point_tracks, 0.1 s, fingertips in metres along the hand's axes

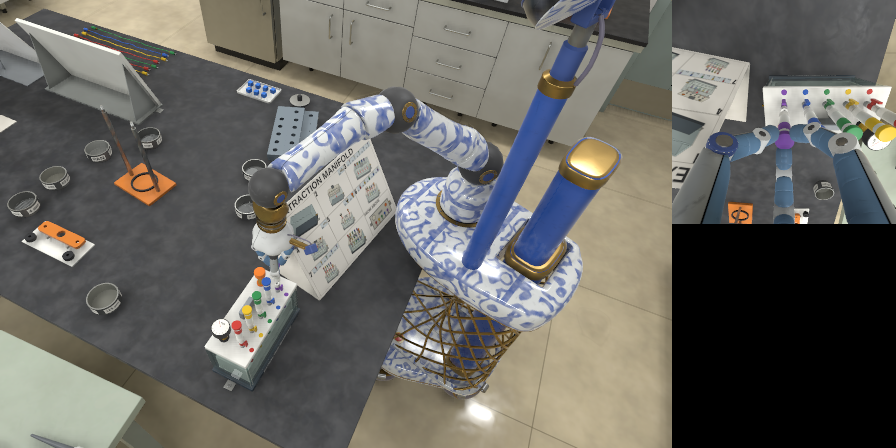R -137 90 1019, -5 62 78, -82 41 -39, 14, tips 0 -14 146, 13 8 146, -14 8 146. Base. Camera 1924, 4 -63 -78
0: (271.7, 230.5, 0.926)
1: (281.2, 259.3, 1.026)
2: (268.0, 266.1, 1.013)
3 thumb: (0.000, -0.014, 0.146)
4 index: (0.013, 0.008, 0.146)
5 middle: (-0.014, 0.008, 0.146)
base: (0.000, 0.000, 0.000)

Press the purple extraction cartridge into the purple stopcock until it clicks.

0: (272.4, 232.4, 0.932)
1: (278.5, 262.6, 1.029)
2: (270.9, 266.5, 1.021)
3 thumb: (0.000, 0.001, 0.138)
4 index: (-0.006, -0.003, 0.133)
5 middle: (0.007, -0.004, 0.133)
